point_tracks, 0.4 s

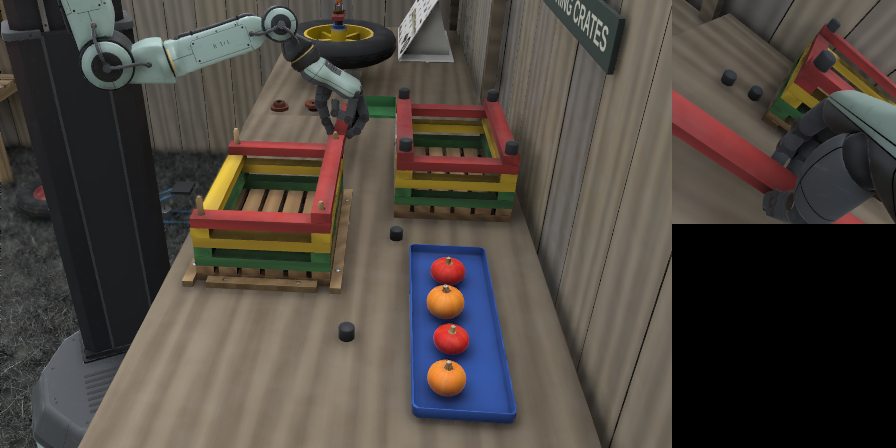R 10 -212 1439, 0 85 52, 99 5 -9, 24, tips 20 35 148, 30 78 150, 8 78 150, -14 49 71. Base. Camera 1483, 0 -86 -52
0: (339.5, 74.4, 1.376)
1: (329.6, 126.8, 1.441)
2: (349.3, 127.5, 1.437)
3: (0.020, 0.035, 0.148)
4: (0.030, 0.078, 0.150)
5: (0.008, 0.078, 0.150)
6: (-0.014, 0.049, 0.071)
base: (0.000, 0.000, 0.000)

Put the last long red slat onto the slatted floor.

0: (319.5, 46.9, 1.301)
1: (313.2, 103.5, 1.365)
2: (326.9, 104.1, 1.363)
3: (0.022, 0.059, 0.140)
4: (0.029, 0.065, 0.146)
5: (0.008, 0.065, 0.145)
6: (-0.014, 0.052, 0.068)
base: (0.000, 0.000, 0.001)
